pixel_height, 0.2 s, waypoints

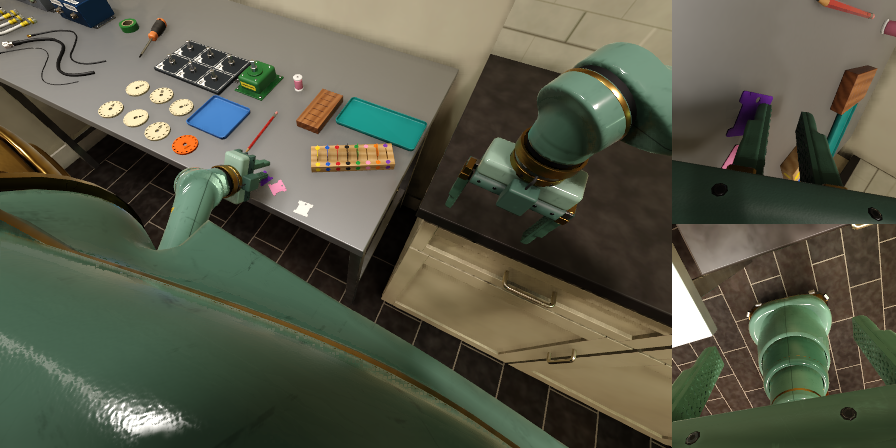R 237 387 222, 0 100 0, 85 0 -53, 110. L -185 581 471, 38 59 71, 28 -80 53, 23. Camera 606, 0 88 48, 100 0 0

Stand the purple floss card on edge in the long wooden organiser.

R488215219 L251177022499500500501
